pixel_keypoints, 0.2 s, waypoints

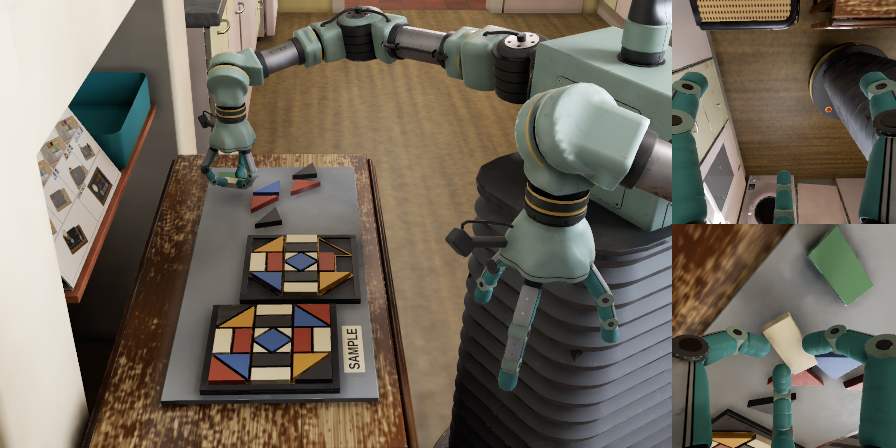R -210 -84 1684, -1 85 52, 95 -14 26, 30, tips 0 -23 132, 23 13 133, -17 8 132. L 212 116 866, -1 85 52, -51 -45 73, 142, tips 0 82 147, 71 -41 147, -71 -41 147. Base. Camera 1600, 1 -85 -52

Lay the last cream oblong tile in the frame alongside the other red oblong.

R427377445420457452438459442t500501500i494497497m503500499 L712518500646601500750725500 B500500500
